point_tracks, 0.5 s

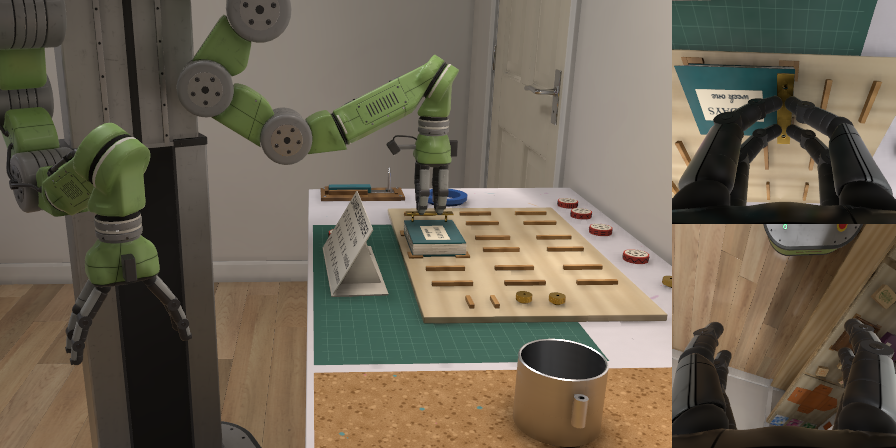R -286 158 1004, 0 95 31, 88 -14 45, 126, tips 18 -74 147, 18 74 147, -18 74 147, -18 -74 147. L 190 -36 1464, 0 95 31, -3 -31 95, 2, tips 18 8 147, 18 -10 147, -18 -10 147, -18 11 147. Base. Camera 490, 0 -95 -31
0: (120.6, 255.6, 0.967)
1: (73.3, 348.4, 0.972)
2: (179.9, 325.8, 1.037)
3: (0.018, -0.074, 0.147)
4: (0.018, 0.074, 0.147)
5: (-0.018, 0.074, 0.147)
6: (-0.018, -0.074, 0.147)
10: (431.4, 146.7, 1.428)
11: (428.0, 203.6, 1.475)
12: (429.8, 206.7, 1.454)
13: (0.018, 0.008, 0.147)
14: (0.018, -0.010, 0.147)
15: (-0.018, -0.010, 0.147)
16: (-0.018, 0.011, 0.147)
base: (0.000, 0.000, 0.000)

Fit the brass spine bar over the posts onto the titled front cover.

0: (120.6, 255.6, 0.967)
1: (73.4, 348.5, 0.972)
2: (180.0, 325.8, 1.037)
10: (431.0, 155.2, 1.433)
11: (427.7, 211.7, 1.479)
12: (429.3, 214.7, 1.460)
13: (0.018, 0.002, 0.144)
14: (0.018, 0.002, 0.142)
15: (-0.018, 0.003, 0.142)
16: (-0.018, -0.002, 0.142)
